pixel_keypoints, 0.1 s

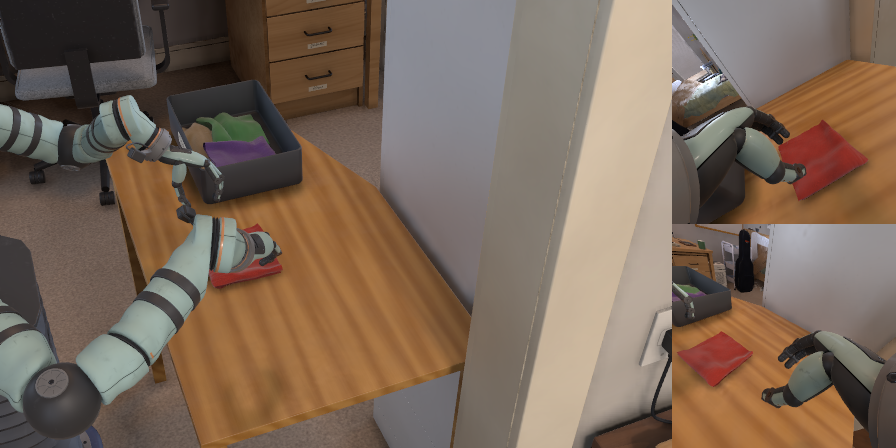R -146 61 1371, -29 42 86, 85 -31 44, 42, tips 12 12 105, 18 67 105, 3 67 105. L -250 -46 1566, 19 93 32, -92 29 -27, 42, tips 13 -12 104, 18 -67 105, 3 -67 105. Base. Camera 1877, 0 -78 -63

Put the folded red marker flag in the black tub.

R415519481387576484421553483t500500500i500500500m500500500 L335382491339481497373462495t500501500i500500500m500500500 B500500500
